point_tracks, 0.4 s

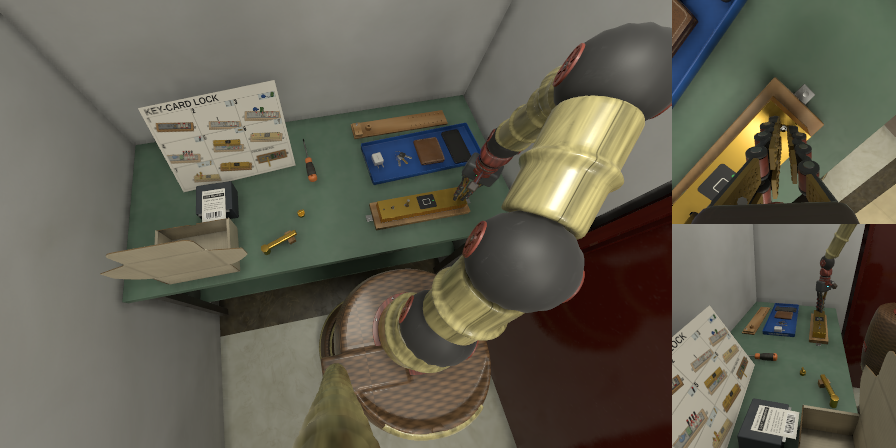R 424 -99 979, 0 38 92, 84 50 -21, 7. Base. Camera 939, 0 -39 -92
0: (476.5, 174.5, 0.869)
1: (456.8, 191.7, 0.982)
2: (464.2, 195.6, 0.977)
base: (0.000, 0.000, 0.000)

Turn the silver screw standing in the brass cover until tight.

0: (475.7, 174.0, 0.870)
1: (458.2, 190.9, 0.984)
2: (461.5, 195.7, 0.977)
